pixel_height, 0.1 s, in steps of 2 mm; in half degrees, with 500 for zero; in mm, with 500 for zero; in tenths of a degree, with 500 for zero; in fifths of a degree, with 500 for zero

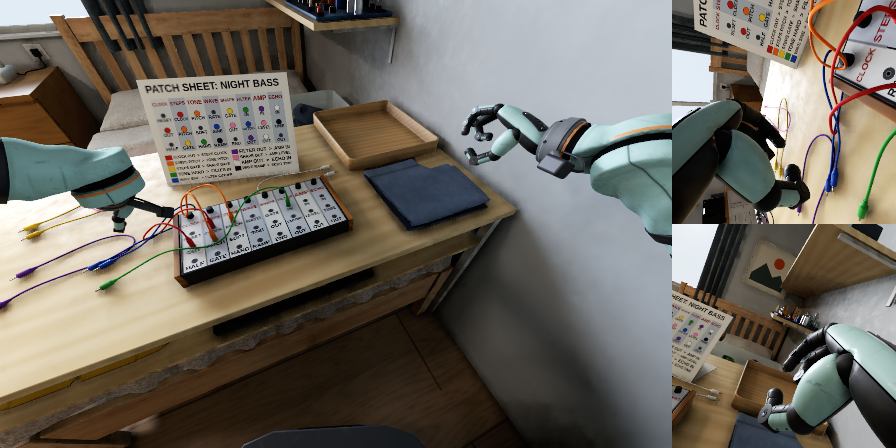R 217 220 383, -54 73 42, -9 -55 83, 13, tips 14 22 91, 14 57 91, 5 37 62. L -419 366 335, -47 86 -18, 36 1 -93, 13, tips 14 -22 90, 14 -57 91, 6 -37 63. Base. Head -3 38. Camera 1318, 1 74 67, 100 -1 0

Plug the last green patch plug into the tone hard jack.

R462143549500500500501t500500499i500500500m500500500 L121220476500500500501t500500500i500500500m500500500 B513490528 E500500
